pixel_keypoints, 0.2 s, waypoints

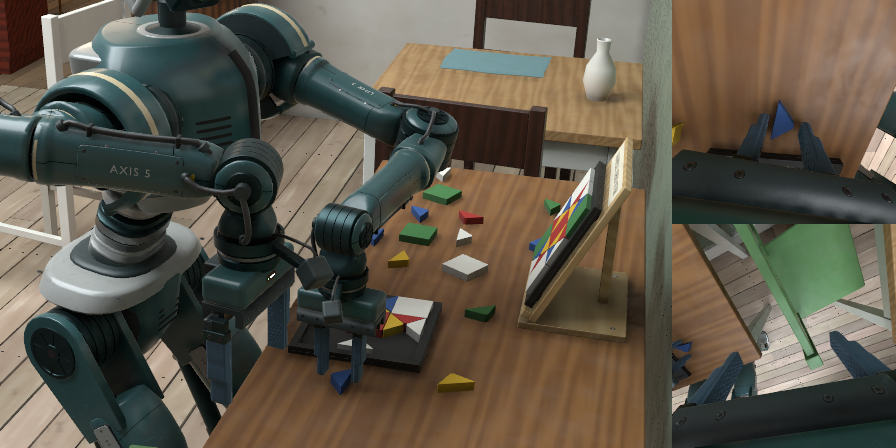R -89 144 1127, -2 91 41, -42 37 -83, 110. L 5 197 1485, -2 91 41, -93 -17 33, 39. Base. Camera 818, 2 -91 -41

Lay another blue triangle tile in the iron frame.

L504600501490711499516720503 B500500500
